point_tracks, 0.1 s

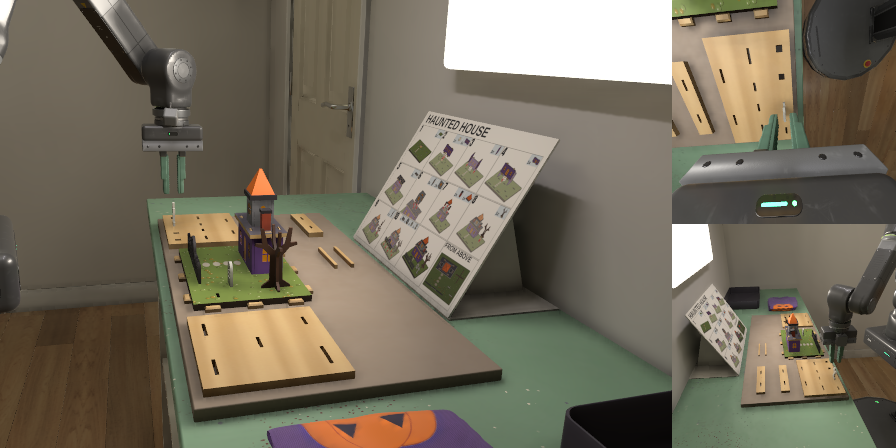R -318 -72 1220, -4 97 25, -95 4 -31, 16. Base. Camera 366, 4 -96 -26
0: (170.8, 124.2, 1.190)
1: (181.8, 185.8, 1.226)
2: (162.9, 186.2, 1.214)
base: (0.000, 0.000, 0.000)

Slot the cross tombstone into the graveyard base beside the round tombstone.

0: (170.6, 132.1, 1.200)
1: (181.4, 192.8, 1.237)
2: (162.5, 193.3, 1.225)
